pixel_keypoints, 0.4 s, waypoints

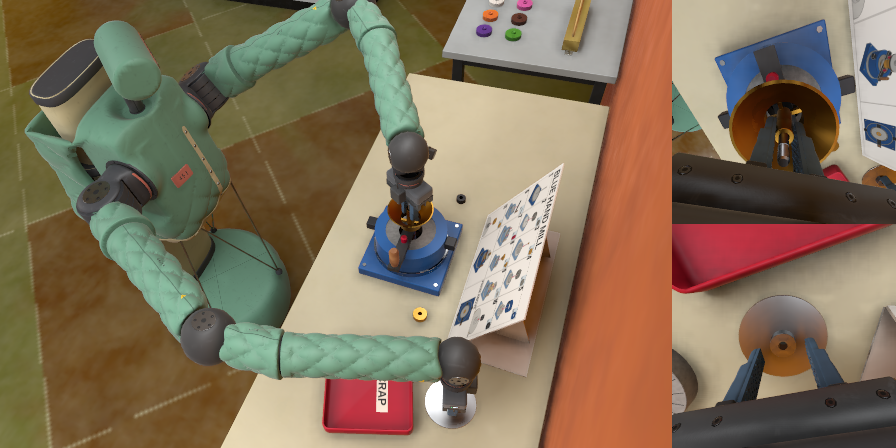R 257 384 1248, 12 59 80, 14 -80 58, 50. L 181 -31 1380, 12 59 80, 60 60 -53, 19. Base. Camera 1288, -12 -59 -80

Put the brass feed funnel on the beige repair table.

R608658471602717474610674472 L570385433575443441568435435 B500500500
